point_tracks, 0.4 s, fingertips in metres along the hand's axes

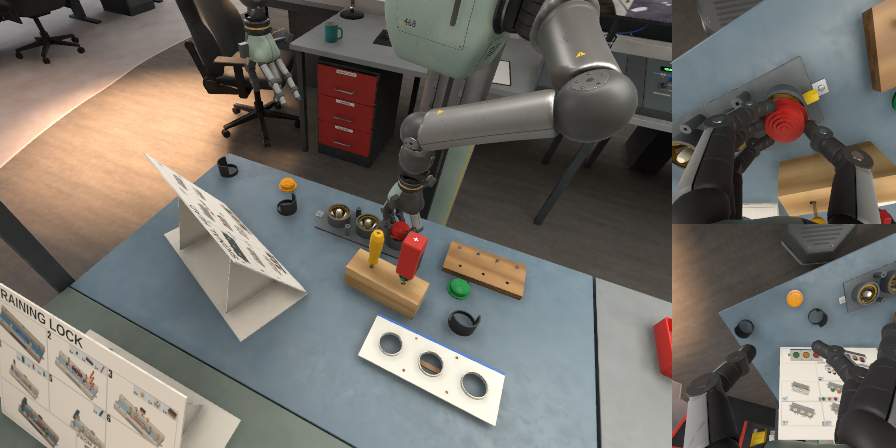R -188 -357 933, -2 69 73, 72 51 -46, 65, tips 0 -42 145, 23 102 129, 0 40 147, -23 102 129. L 175 6 938, -1 67 74, 56 62 -55, 43, tips 0 31 145, 23 -18 146, 0 -29 146, -23 -17 146. Base. Camera 759, 2 -68 -73
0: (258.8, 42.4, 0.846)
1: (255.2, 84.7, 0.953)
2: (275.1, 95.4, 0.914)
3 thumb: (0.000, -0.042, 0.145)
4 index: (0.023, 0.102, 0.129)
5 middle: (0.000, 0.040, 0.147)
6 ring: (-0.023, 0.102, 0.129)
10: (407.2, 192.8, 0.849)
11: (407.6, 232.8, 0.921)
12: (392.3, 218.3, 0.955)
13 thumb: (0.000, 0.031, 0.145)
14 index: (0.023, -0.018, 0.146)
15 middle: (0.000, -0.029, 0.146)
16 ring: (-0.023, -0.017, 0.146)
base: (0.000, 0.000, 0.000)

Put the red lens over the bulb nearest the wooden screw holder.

0: (258.7, 42.5, 0.846)
1: (255.1, 84.8, 0.953)
2: (275.0, 95.4, 0.914)
5 middle: (0.000, 0.040, 0.146)
10: (403.6, 195.6, 0.855)
11: (404.8, 232.1, 0.934)
12: (393.2, 221.1, 0.960)
13 thumb: (0.000, 0.019, 0.142)
14 index: (0.023, -0.011, 0.144)
15 middle: (0.000, -0.025, 0.146)
16 ring: (-0.023, -0.011, 0.144)
